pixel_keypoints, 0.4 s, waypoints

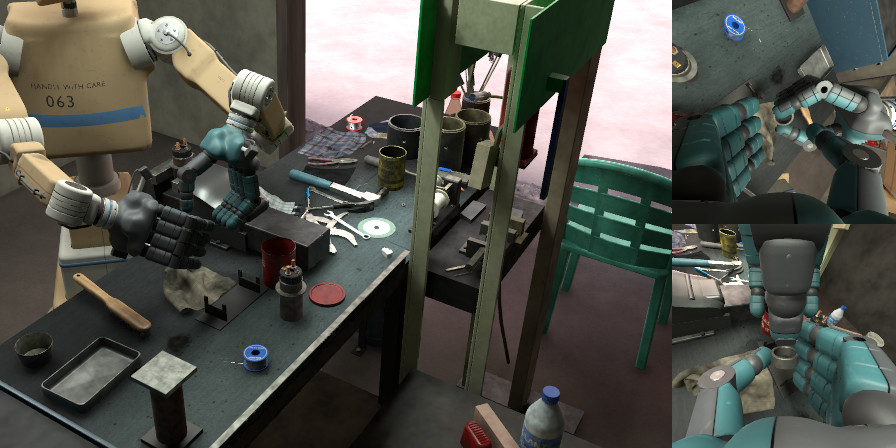R -303 33 1665, 80 28 53, 47 25 -85, 31, tips 0 -30 180, 43 27 183, 14 27 183, -14 27 183, -43 27 183. L -270 -33 1664, -37 93 6, -80 -28 -54, 66, tips 0 47 181, 43 -45 183, 14 -45 183, -14 -45 183, -43 -45 183. Camera 1094, 2 -85 -53

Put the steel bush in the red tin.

R304498500354518496359526504t500512497i500494499m500494498r500493498l500494499 L382436503344507504378522502t500500500i500500499m500500499r500500499l500500499
